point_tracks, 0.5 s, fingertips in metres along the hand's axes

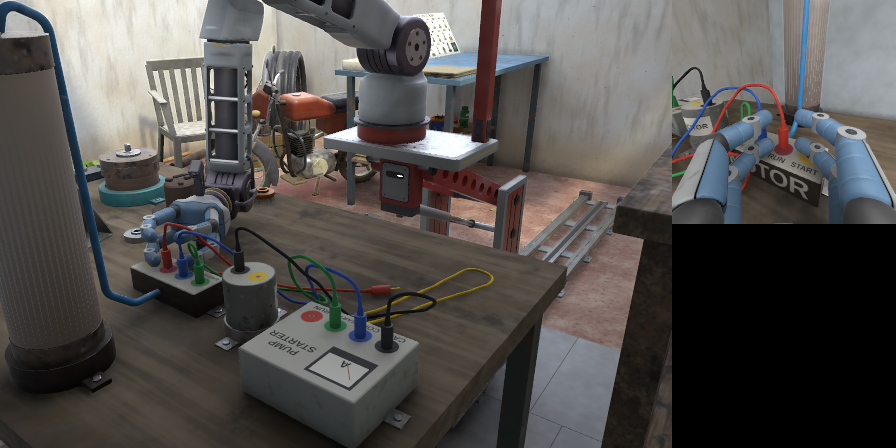R -233 33 803, -17 37 -91, -99 -6 16, 24, tips 19 -20 147, 18 20 146, -18 20 147, -18 -20 147. Camera 395, -1 -93 -38
0: (200.9, 215.8, 0.913)
1: (182.7, 247.9, 0.800)
2: (153.2, 245.9, 0.807)
3 thumb: (0.019, -0.020, 0.147)
4 index: (0.018, 0.020, 0.146)
5 middle: (-0.018, 0.020, 0.147)
6 ring: (-0.018, -0.020, 0.147)

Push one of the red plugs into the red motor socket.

0: (199.5, 210.5, 0.904)
1: (176.5, 242.0, 0.792)
2: (155.4, 240.5, 0.797)
3 thumb: (0.019, -0.012, 0.147)
4 index: (0.018, 0.013, 0.146)
5 middle: (-0.018, 0.012, 0.147)
6 ring: (-0.018, -0.013, 0.147)
